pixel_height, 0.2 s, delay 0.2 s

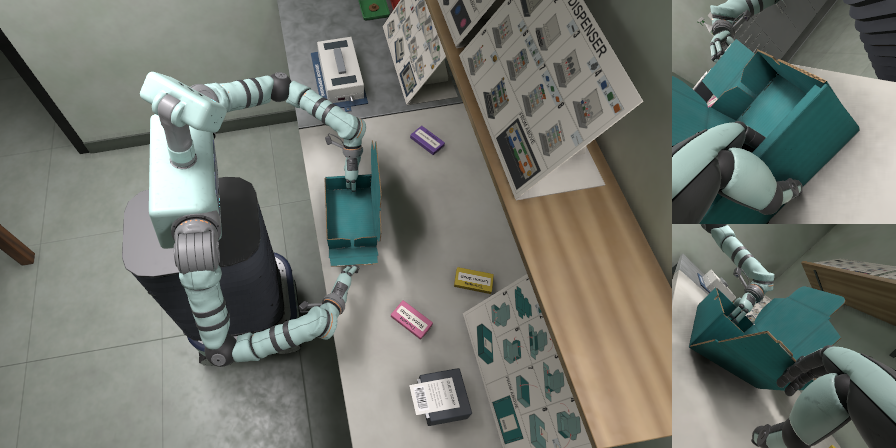R -26 1466 638, 28 82 50, 40 -57 72, 44, tips 13 11 105, 17 68 105, 3 68 105. L -19 1506 995, 0 100 4, -5 -4 100, 3, tips 13 -33 103, 17 -48 104, 4 -49 103. Base. Camera 1526, -4 87 49, 100 4 0

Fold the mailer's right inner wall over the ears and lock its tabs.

R351262081500479500500t500500500i500500500 L350184014500500500497t504473485i499521489m500510495
